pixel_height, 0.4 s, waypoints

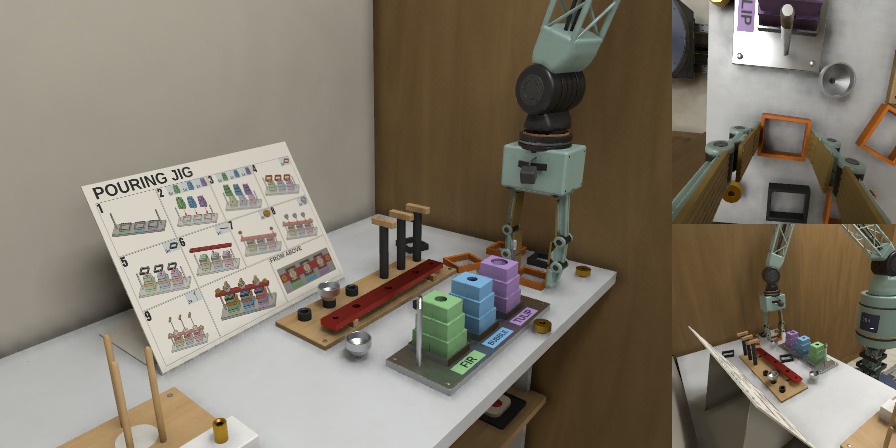R 365 428 946, 0 100 0, -69 0 72, 64. Camera 456, -1 32 95, 100 3 0

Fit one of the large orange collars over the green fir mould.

R531216139500500500492
